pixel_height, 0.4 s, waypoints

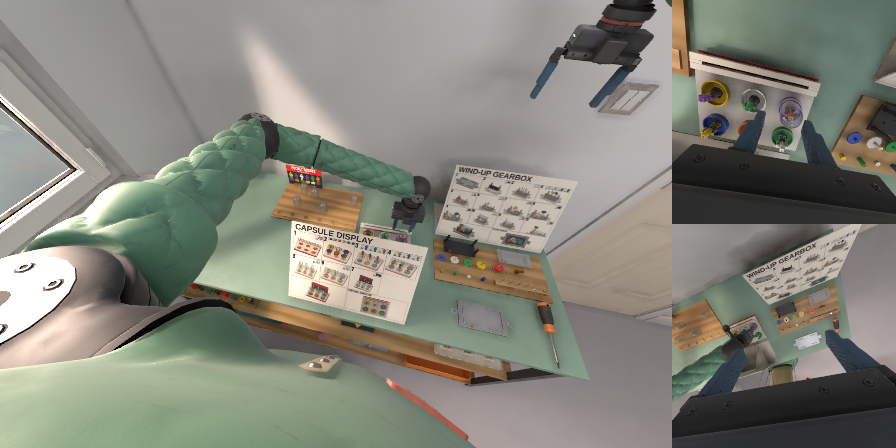R 526 245 557, 0 100 0, 93 0 -38, 110. L 257 732 542, 0 100 1, 98 0 -22, 51. Base. Head 22 52. Camera 838, 0 79 61, 100 1 0

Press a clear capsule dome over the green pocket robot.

R564095594500500500500 L385214127499501500500 B500500500 E500499
